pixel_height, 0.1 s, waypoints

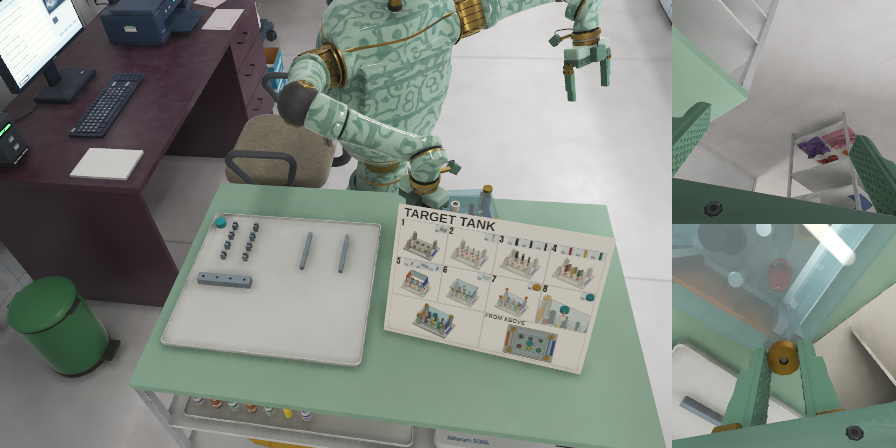R 131 944 873, -1 100 -1, 70 0 -72, 22. L 602 825 1209, 19 92 -34, 87 0 49, 110. Base. Camera 1056, -6 73 68, 100 8 0

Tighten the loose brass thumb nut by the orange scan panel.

R420221113500499500478 L588088231501501500500 B500500501
